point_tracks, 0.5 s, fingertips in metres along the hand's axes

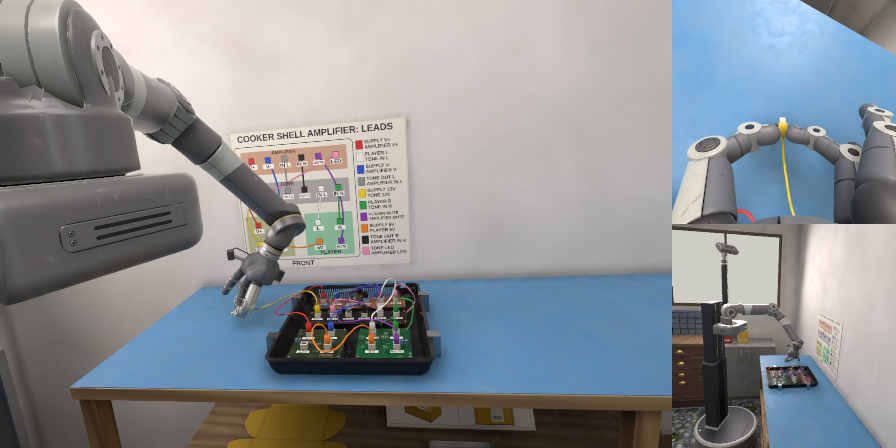R -268 235 1004, -49 87 8, -30 -26 92, 5, tips 0 -16 158, 30 104 172, 0 12 160, -30 103 172. Base. Camera 437, -8 -98 -19
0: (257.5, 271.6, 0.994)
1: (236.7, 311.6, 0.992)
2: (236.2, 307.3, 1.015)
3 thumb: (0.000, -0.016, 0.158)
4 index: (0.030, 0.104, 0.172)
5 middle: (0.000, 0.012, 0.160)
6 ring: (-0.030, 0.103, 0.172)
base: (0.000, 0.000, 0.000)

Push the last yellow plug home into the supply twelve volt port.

0: (256.1, 260.9, 0.974)
1: (239.7, 303.1, 0.978)
2: (238.2, 299.6, 0.995)
3 thumb: (0.000, -0.011, 0.155)
4 index: (0.030, 0.097, 0.175)
5 middle: (0.000, 0.004, 0.156)
6 ring: (-0.030, 0.097, 0.175)
